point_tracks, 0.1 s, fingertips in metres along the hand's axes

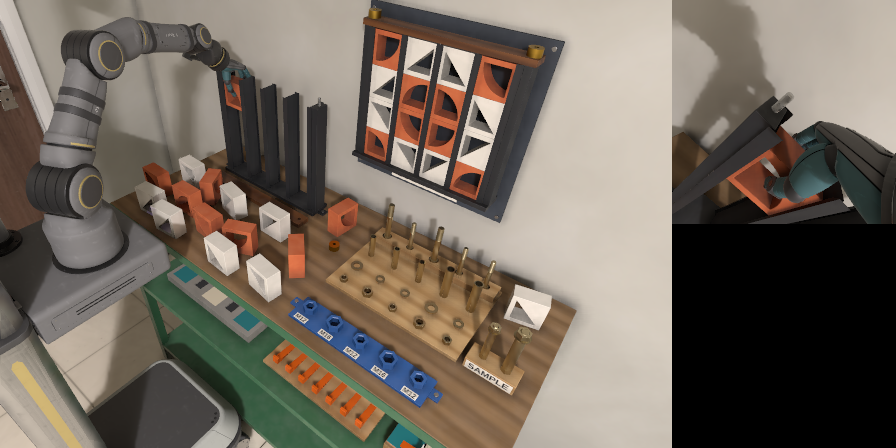R -288 -393 1300, 4 72 69, 65 -54 53, 21, tips 13 23 104, 18 53 105, 4 59 105. Base. Camera 1599, 4 -78 -63
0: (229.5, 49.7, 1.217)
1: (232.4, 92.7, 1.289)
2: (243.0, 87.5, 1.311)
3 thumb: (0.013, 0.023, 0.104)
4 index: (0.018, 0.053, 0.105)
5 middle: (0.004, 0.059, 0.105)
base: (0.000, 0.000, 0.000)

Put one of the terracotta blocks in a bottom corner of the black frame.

0: (232.0, 73.9, 1.259)
1: (236.4, 113.2, 1.335)
2: (242.9, 109.8, 1.349)
3 thumb: (0.014, 0.031, 0.103)
4 index: (0.017, 0.048, 0.104)
5 middle: (0.004, 0.057, 0.104)
